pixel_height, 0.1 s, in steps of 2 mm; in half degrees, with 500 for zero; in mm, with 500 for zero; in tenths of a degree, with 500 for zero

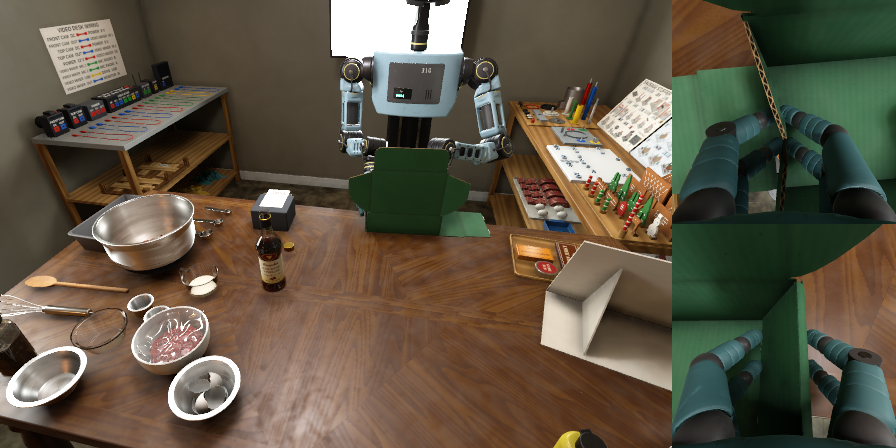R 110 650 1021, -7 77 -64, -99 0 10, 41, tips 19 -29 131, 19 28 131, -19 29 131, -19 -32 131. L 315 665 1015, -7 94 -33, -98 0 20, 0, tips 20 2 129, 19 -11 129, -19 -6 128, -19 6 128. Base. Camera 1581, -1 56 83, 100 1 0

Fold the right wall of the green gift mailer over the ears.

R370211465500500500499t500502500i500499500m500499500r500501500 L431216457500500500500t499477484i500537473m500530479r500471480 B500500500
